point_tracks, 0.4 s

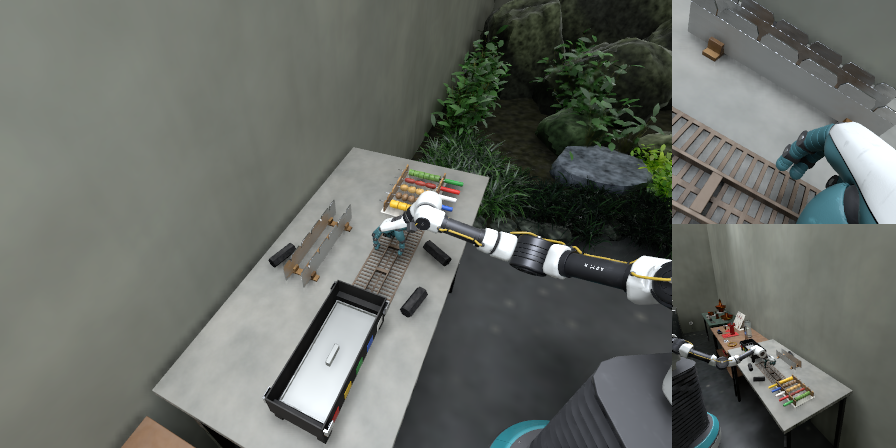R 179 83 1290, -2 82 57, -89 -27 36, 66, tips 15 6 125, 23 87 126, 6 87 125, -10 40 66, -21 39 59. Base. Camera 1030, -6 -72 -69
0: (391.1, 218.2, 1.221)
1: (399.6, 251.0, 1.274)
2: (375.8, 243.6, 1.305)
3: (0.015, 0.006, 0.125)
4: (0.023, 0.087, 0.126)
5: (0.006, 0.087, 0.125)
6: (-0.010, 0.040, 0.066)
7: (-0.021, 0.039, 0.059)
base: (0.000, 0.000, 0.000)

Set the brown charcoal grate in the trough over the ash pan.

0: (391.1, 227.7, 1.250)
1: (399.6, 259.3, 1.303)
2: (376.2, 251.7, 1.335)
3: (0.014, 0.005, 0.125)
4: (0.023, 0.086, 0.126)
5: (0.007, 0.087, 0.126)
